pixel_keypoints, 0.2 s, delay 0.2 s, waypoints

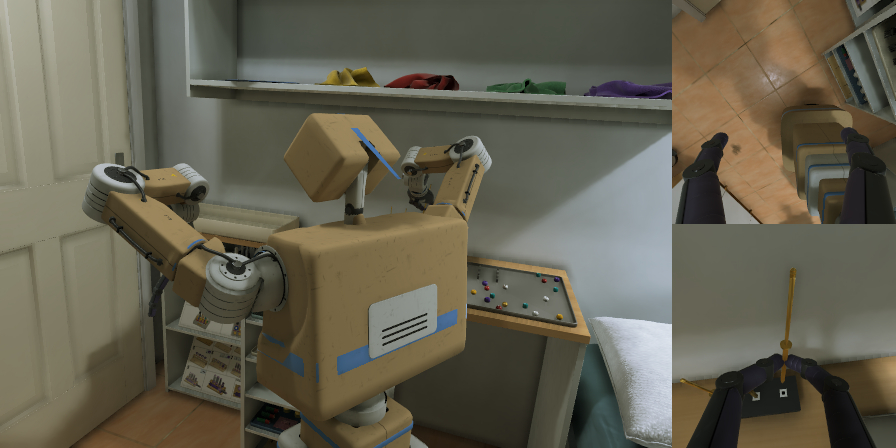R 323 -57 1686, 28 40 87, 88 26 -40, 0, tips 0 -8 145, 0 8 146. L -374 195 1122, -5 97 25, 76 -12 64, 126, tips 0 75 146, 0 -74 147. Base. Camera 521, 5 -97 -25

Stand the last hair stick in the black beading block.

R580478508579491511587493510t500514493i500478488 L346548500375607500317628500 B500500501
